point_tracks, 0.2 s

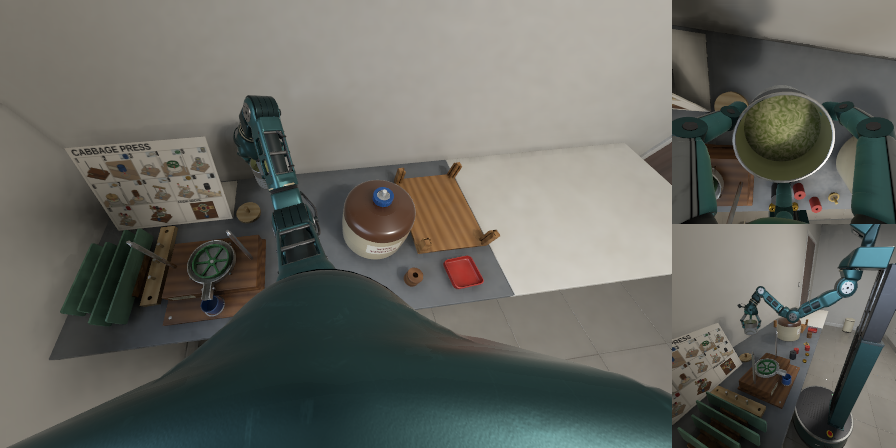R -223 -187 729, 5 34 94, 96 23 -14, 94, tips 0 -56 152, 48 28 152, -47 27 152. Base. Camera 749, 0 -50 -87
0: (251.7, 140.0, 0.616)
1: (250.6, 162.2, 0.737)
2: (282.8, 169.0, 0.721)
3: (0.000, -0.056, 0.152)
4: (0.048, 0.028, 0.152)
5: (-0.047, 0.027, 0.152)
base: (0.000, 0.000, 0.000)

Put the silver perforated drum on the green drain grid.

0: (233.5, 149.1, 0.596)
1: (236.0, 172.1, 0.713)
2: (265.9, 175.5, 0.705)
3: (0.000, -0.034, 0.150)
4: (0.017, 0.010, 0.146)
5: (-0.017, 0.011, 0.146)
